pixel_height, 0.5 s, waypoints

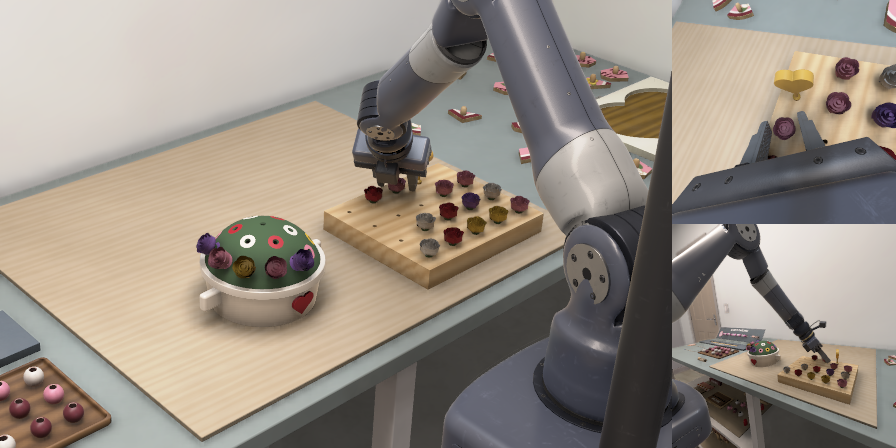R 125 818 1577, 16 80 58, 97 0 -26, 40. Base. Camera 881, 2 50 87, 100 -3 0

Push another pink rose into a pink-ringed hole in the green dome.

R396180061500500500500 B500500500
